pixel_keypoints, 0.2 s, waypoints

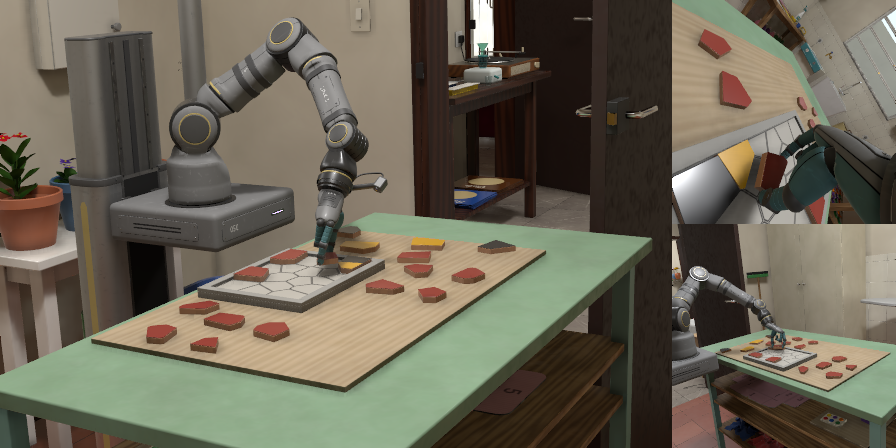R -20 56 1912, -13 96 26, -27 22 -94, 29, tips 13 11 104, 13 67 105, 5 38 53. Base. Camera 552, -4 -97 -23

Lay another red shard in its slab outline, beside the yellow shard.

R497459502491552498486559506t500513498i501488498m500500501 B500500500
